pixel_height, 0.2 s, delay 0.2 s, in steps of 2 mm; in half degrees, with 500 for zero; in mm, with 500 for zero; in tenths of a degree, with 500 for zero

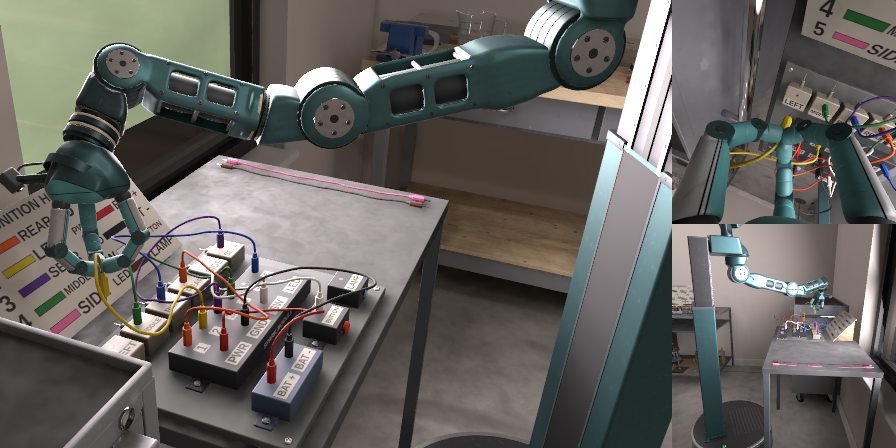R -260 445 699, 13 96 -26, 54 16 83, 0, tips 0 -10 138, 4 2 137, -9 5 137. Base. Camera 1397, 3 46 89, 100 -6 0

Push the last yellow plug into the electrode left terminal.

R103293461500500500499t500510492i488493490m512493490 B500500500
